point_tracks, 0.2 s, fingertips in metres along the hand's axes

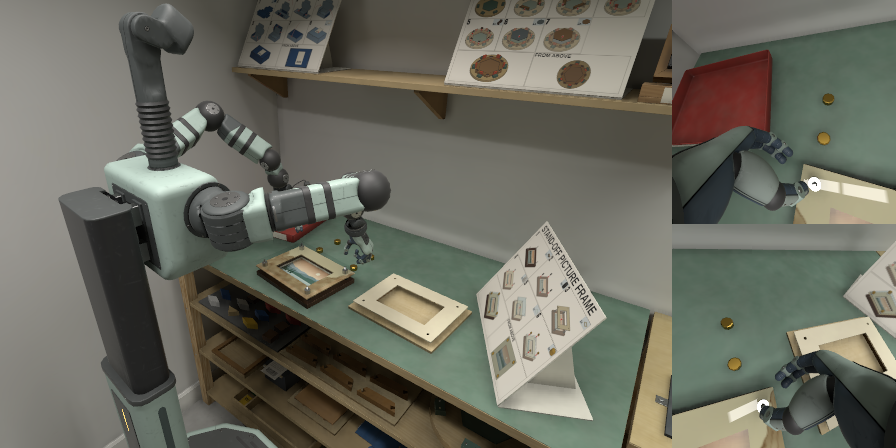R 54 99 1303, -45 60 66, 86 49 13, 34, tips 12 16 104, 20 62 105, 6 63 106, -8 34 55. L -131 17 1475, 31 95 -5, 6 -7 -100, 34, tips 13 -16 104, 20 -62 105, 6 -63 105, -9 -34 55. Base. Camera 1617, -1 -90 -43
0: (371.7, 232.0, 1.223)
1: (344.8, 250.6, 1.299)
2: (359.7, 258.9, 1.306)
3 thumb: (0.012, 0.016, 0.104)
4 index: (0.020, 0.062, 0.105)
5 middle: (0.006, 0.063, 0.106)
6 ring: (-0.008, 0.034, 0.055)
10: (287.5, 195.5, 1.481)
11: (297.6, 227.3, 1.448)
12: (298.0, 228.2, 1.502)
13 thumb: (0.013, -0.016, 0.104)
14 index: (0.020, -0.062, 0.105)
15 middle: (0.006, -0.063, 0.105)
16 ring: (-0.009, -0.034, 0.055)
base: (0.000, 0.000, 0.000)

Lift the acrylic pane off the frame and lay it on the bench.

0: (368.5, 239.1, 1.186)
1: (341.6, 251.7, 1.274)
2: (354.8, 263.7, 1.275)
10: (276.4, 197.3, 1.470)
11: (291.6, 226.5, 1.433)
12: (289.1, 229.8, 1.484)
